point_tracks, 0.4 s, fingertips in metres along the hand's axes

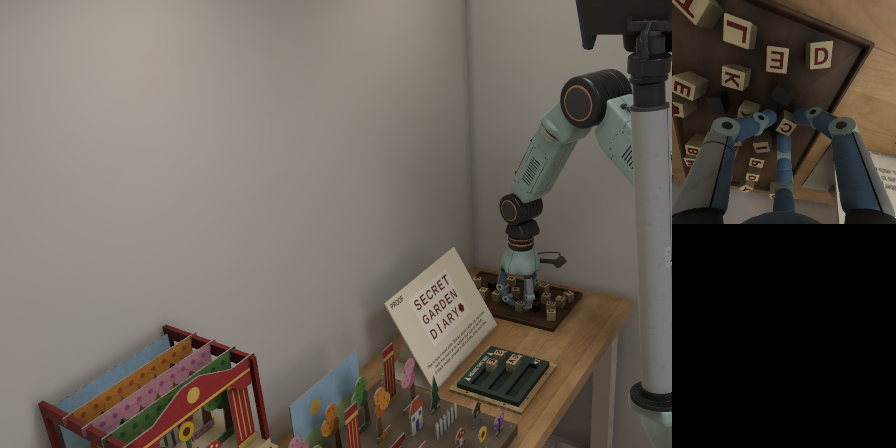R 450 189 1790, 10 92 39, -76 32 -56, 24, tips 0 -19 147, 18 10 147, -17 10 147. Base. Camera 943, -10 -92 -39
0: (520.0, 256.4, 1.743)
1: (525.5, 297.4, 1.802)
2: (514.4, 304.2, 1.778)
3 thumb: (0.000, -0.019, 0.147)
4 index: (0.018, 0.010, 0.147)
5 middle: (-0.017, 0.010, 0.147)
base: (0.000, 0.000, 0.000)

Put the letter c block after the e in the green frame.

0: (520.0, 256.4, 1.743)
1: (524.4, 298.0, 1.800)
2: (515.6, 303.5, 1.780)
3 thumb: (0.000, -0.011, 0.146)
4 index: (0.015, 0.009, 0.146)
5 middle: (-0.013, 0.008, 0.146)
